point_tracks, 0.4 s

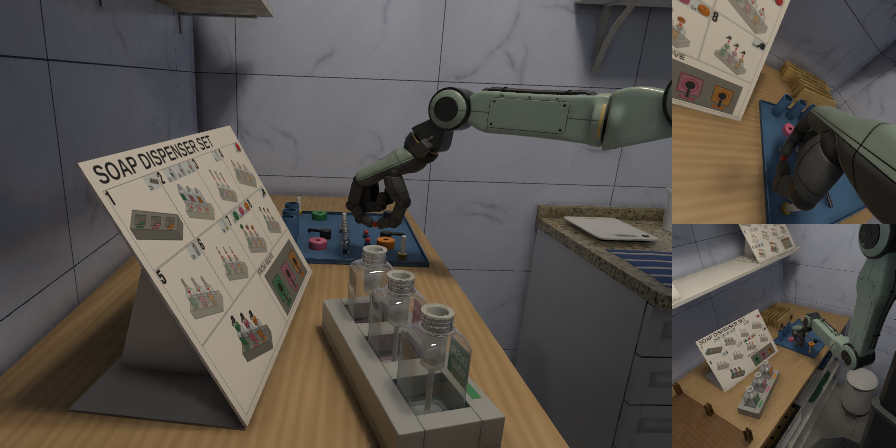R 75 8 916, -4 96 29, -85 -19 50, 0, tips 22 41 129, 25 68 130, 8 52 81, -13 49 72. Base. Camera 341, 4 -96 -28
0: (378.4, 165.0, 0.881)
1: (378.8, 227.9, 0.911)
2: (369.6, 225.9, 0.921)
3: (0.022, 0.041, 0.129)
4: (0.025, 0.068, 0.130)
5: (0.008, 0.052, 0.081)
6: (-0.013, 0.049, 0.072)
base: (0.000, 0.000, 0.000)

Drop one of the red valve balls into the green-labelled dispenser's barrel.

0: (385.9, 160.3, 0.781)
1: (386.8, 231.3, 0.810)
2: (375.7, 229.5, 0.818)
3: (0.023, 0.044, 0.127)
4: (0.025, 0.065, 0.129)
5: (0.008, 0.053, 0.080)
6: (-0.013, 0.050, 0.071)
